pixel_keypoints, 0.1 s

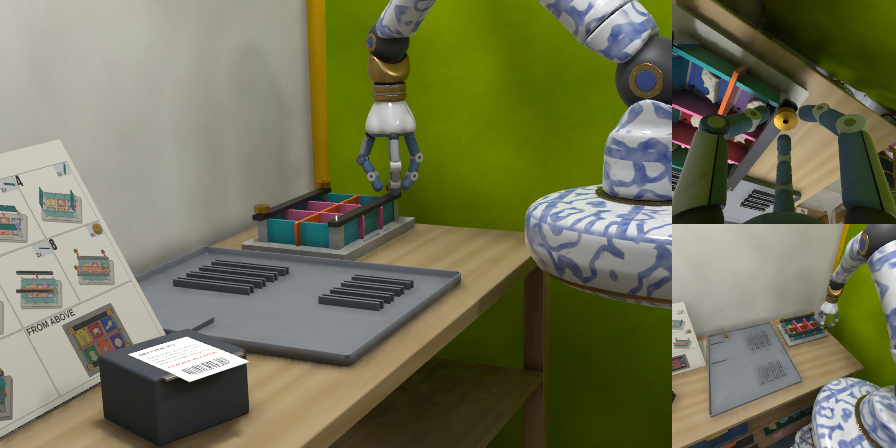R 100 -70 1982, 4 98 22, 90 6 -43, 38, tips 0 -27 146, 24 14 146, -23 13 146. Base. Camera 1286, -4 -97 -24

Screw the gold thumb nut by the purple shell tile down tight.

R553326499541426498568428499t500500500i499500500m499500500 B500500500
